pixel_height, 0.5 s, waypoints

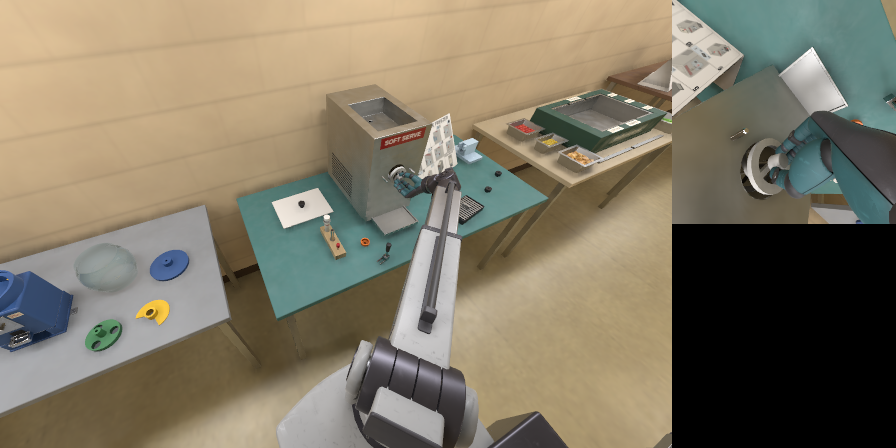R 270 695 869, -62 0 79, 0 100 0, 13, tips 15 32 122, 21 63 123, 4 59 123, -13 54 120, -28 57 107. Base. Head -26 48. Camera 962, 0 75 66, 100 0 0

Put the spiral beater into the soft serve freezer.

R400176271500500500487t502516495i499490498m500494498r500500500l500500500 B500500500
